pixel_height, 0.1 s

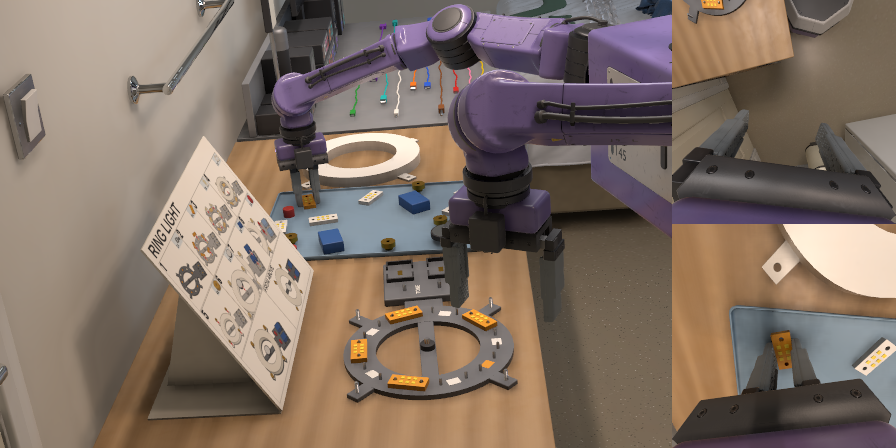R -155 851 2012, 0 100 0, 99 0 16, 23. L 113 587 1054, 0 100 0, 88 0 -48, 94. Base. Camera 868, -5 41 91, 99 12 0

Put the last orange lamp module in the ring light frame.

R306196019500500500494 L504298281 B500500500
